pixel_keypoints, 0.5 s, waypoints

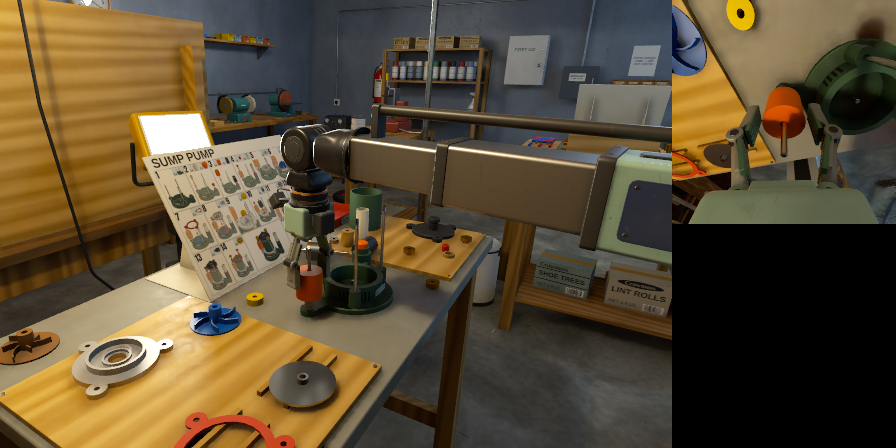R -48 92 777, -2 95 32, 71 -21 67, 59. Base. Camera 406, 2 -95 -32

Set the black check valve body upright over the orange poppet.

R472438480456546483487530480 B500500500
